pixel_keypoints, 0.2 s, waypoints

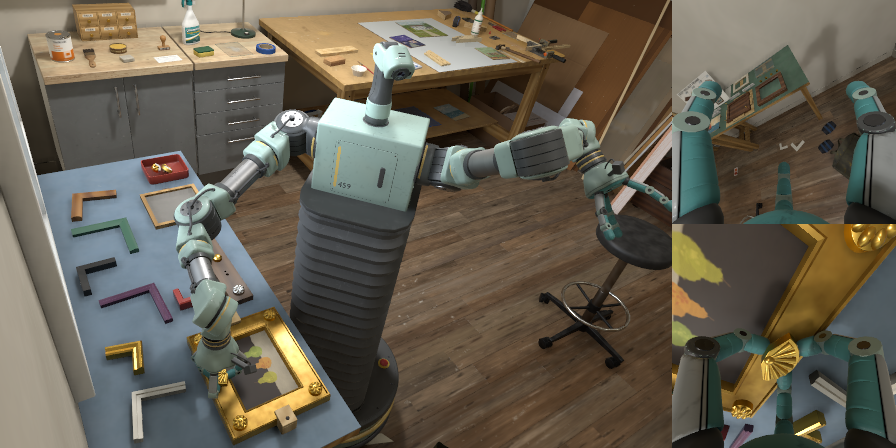R -271 363 1164, -12 78 61, -85 24 -47, 31, tips 0 -25 132, 20 12 130, -19 12 129. L 658 1 1125, 41 87 -27, -85 26 -45, 142, tips 0 82 147, 71 -41 147, -71 -41 147. Base. Camera 1053, 12 -78 -62

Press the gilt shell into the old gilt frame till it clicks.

R381687504391730503373740506t500504498i496496499m504496499 L763431499 B500500500
